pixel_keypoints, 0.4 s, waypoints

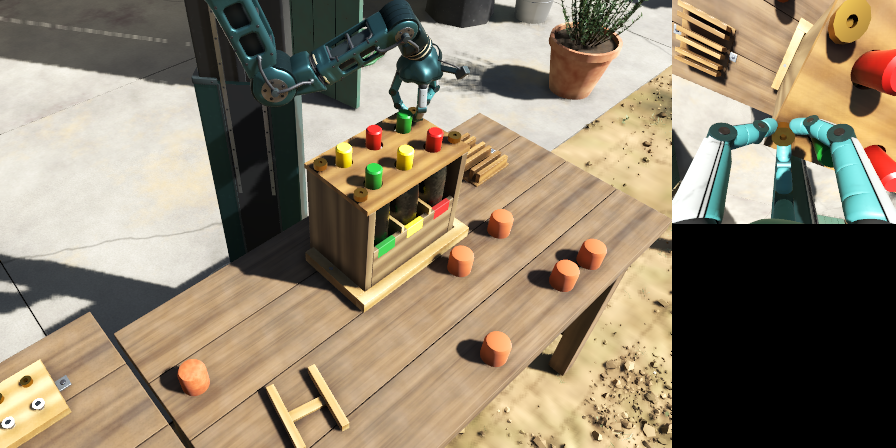R 175 -251 1285, 0 70 72, -80 43 -42, 20, tips 0 -17 150, 14 8 150, -18 10 151. Base. Camera 1037, 0 -70 -72

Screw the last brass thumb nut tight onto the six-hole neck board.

R581259501583326501568336500t500499500i501500500m499500500 B500500500
